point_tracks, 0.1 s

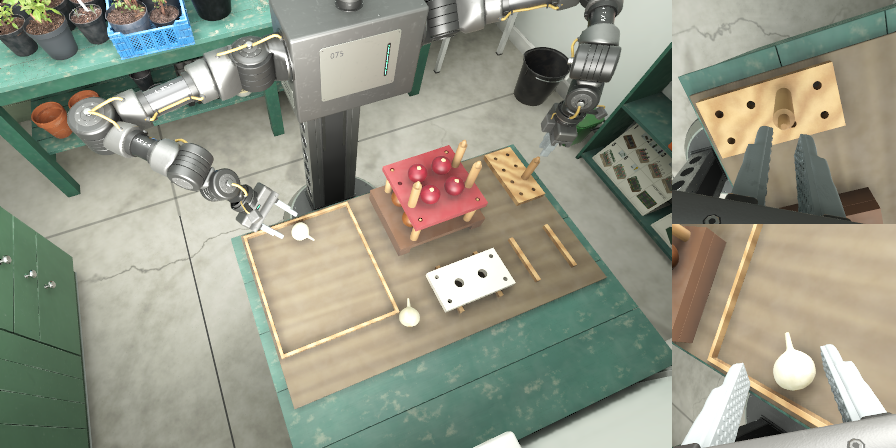R -134 -2 1063, 65 42 63, -51 86 -4, 58. L 591 -214 1140, 0 48 88, -15 87 -48, 19. Base. Camera 1068, 0 -48 -88
0: (248.4, 201.7, 0.987)
1: (291.7, 209.8, 1.065)
2: (276.5, 234.9, 1.062)
10: (564.8, 117.3, 1.035)
11: (544.4, 152.9, 1.131)
12: (543.1, 142.2, 1.149)
base: (0.000, 0.000, 0.000)

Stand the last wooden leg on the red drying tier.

10: (564.2, 118.5, 1.038)
11: (543.9, 153.8, 1.134)
12: (542.6, 143.0, 1.152)
